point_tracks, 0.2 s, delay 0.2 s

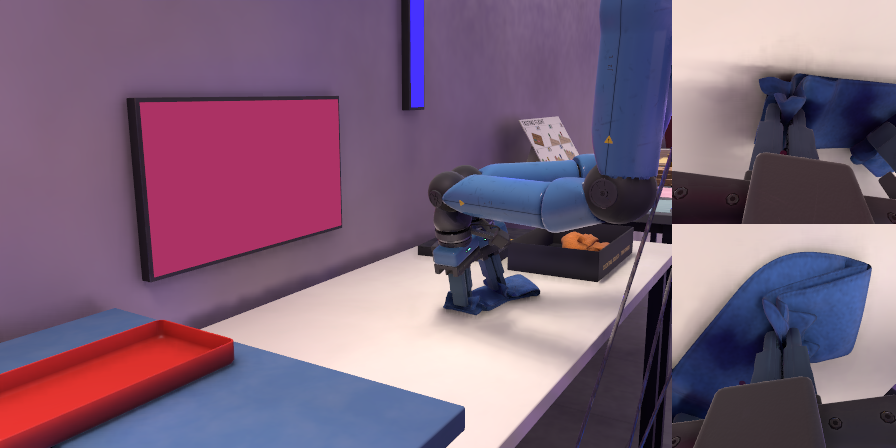R 334 120 1320, 35 90 27, 89 -41 20, 6. L 249 144 1241, 19 91 37, 60 -41 69, 8. Base. Camera 403, -3 -98 -18
0: (478.7, 229.2, 1.287)
1: (489.8, 283.3, 1.317)
2: (500.4, 278.0, 1.322)
10: (454.4, 241.3, 1.197)
11: (465.0, 292.8, 1.251)
12: (458.3, 299.8, 1.231)
base: (0.000, 0.000, 0.000)

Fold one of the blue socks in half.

0: (478.6, 229.4, 1.287)
1: (481.7, 287.5, 1.313)
2: (508.1, 274.2, 1.326)
10: (454.4, 241.4, 1.197)
11: (464.9, 292.9, 1.251)
12: (458.4, 299.7, 1.232)
